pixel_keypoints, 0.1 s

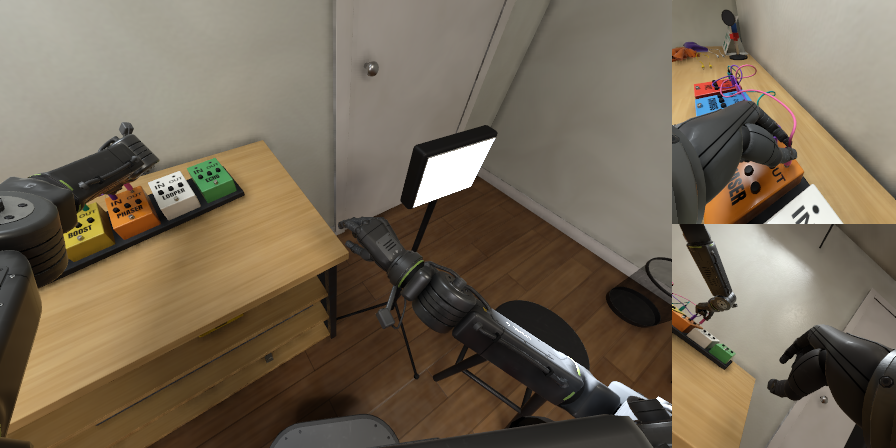R 20 21 505, -53 -10 84, -37 -86 -34, 15, tips 13 20 104, 13 59 105, 5 36 62, -8 34 55, -18 33 50. L -555 -119 683, -28 0 96, 92 -30 26, 0, tips 12 -30 105, 13 -47 106, 6 -37 62, -8 -33 56, -18 -32 50. Base. Head -6 49. Camera 559, 0 -65 -76

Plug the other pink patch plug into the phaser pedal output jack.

R553531500513525498507505502i500500500m500500500r500500500l500500500 L258416502t500497499i500504499m500500500r500500500l500500500 B500500500 E499500
